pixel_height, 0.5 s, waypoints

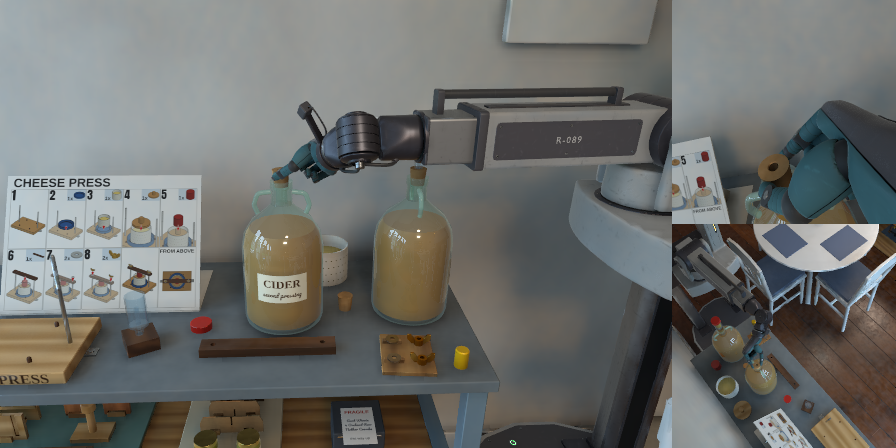R -97 297 980, -77 60 22, 26 -3 97, 9, tips 19 24 122, 15 64 122, 7 33 70, -7 29 64, -17 31 57. Base. Camera 618, 1 38 93, 100 -1 0

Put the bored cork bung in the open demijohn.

R296162343500500500507t500494500i500506500m500500501r500500501l501500501 B500500500
